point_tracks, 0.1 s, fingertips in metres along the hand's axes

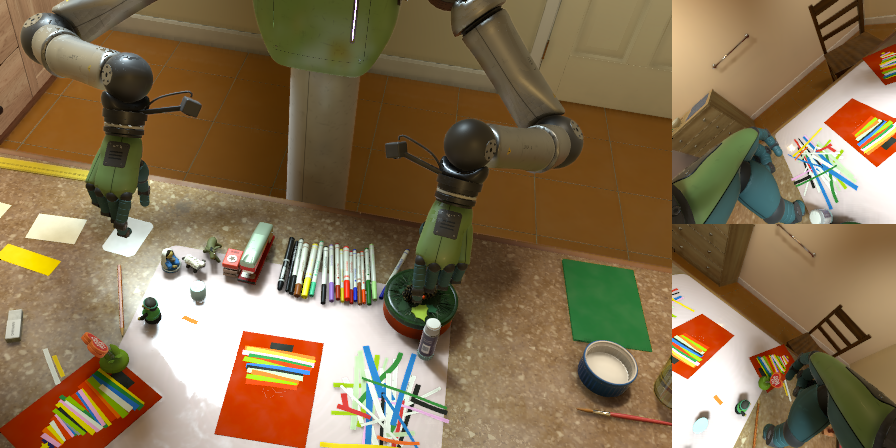R -322 -9 1126, -4 70 71, -15 70 -70, 43, tips 15 4 124, 16 81 115, 6 44 74, -10 40 66, -21 39 59. L 131 87 1078, -10 68 73, 26 -69 68, 44, tips 15 -4 124, 16 -81 115, 6 -44 74, -10 -40 66, -22 -39 60. Camera 1806, 8 -70 -71
0: (120.3, 160.0, 1.040)
1: (140.8, 203.6, 1.148)
2: (126.9, 231.3, 1.104)
3 thumb: (0.015, 0.004, 0.124)
4 index: (0.016, 0.081, 0.115)
5 middle: (0.006, 0.044, 0.074)
6 ring: (-0.010, 0.040, 0.066)
7 little: (-0.021, 0.039, 0.059)
10: (436.4, 226.9, 0.991)
11: (424.1, 264.9, 1.099)
12: (416.9, 295.7, 1.056)
13 thumb: (0.015, -0.004, 0.124)
14 index: (0.016, -0.081, 0.115)
15 middle: (0.006, -0.044, 0.074)
16 ring: (-0.010, -0.040, 0.066)
17 little: (-0.022, -0.039, 0.060)

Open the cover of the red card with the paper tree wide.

0: (139.9, 180.3, 1.061)
1: (159.2, 223.7, 1.165)
2: (150.0, 245.7, 1.131)
3 thumb: (0.016, 0.016, 0.107)
4 index: (0.017, 0.071, 0.108)
10: (415.5, 238.8, 1.018)
11: (404.0, 277.1, 1.122)
12: (396.3, 300.3, 1.089)
13 thumb: (0.016, -0.016, 0.107)
14 index: (0.017, -0.071, 0.108)
16 ring: (-0.010, -0.041, 0.066)
17 little: (-0.021, -0.039, 0.060)
